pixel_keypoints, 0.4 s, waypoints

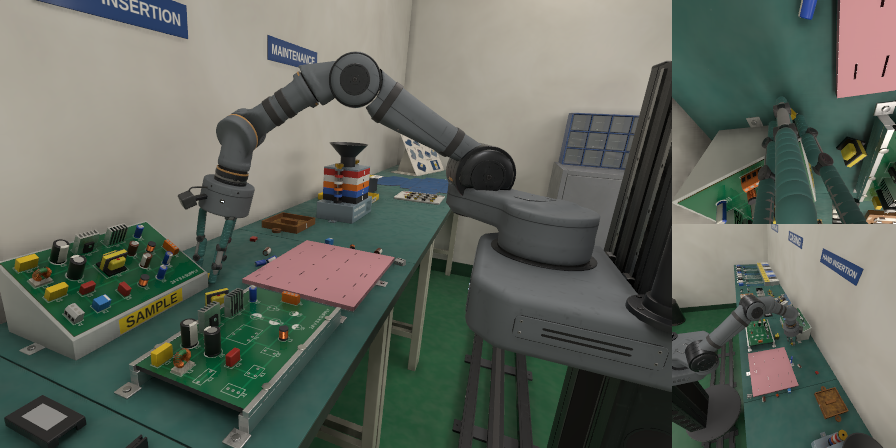R -267 99 801, -29 93 24, 95 25 17, 31. Base. Camera 353, 5 -96 -28

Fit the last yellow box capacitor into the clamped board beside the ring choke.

R386488498362563499384571497 B500500500
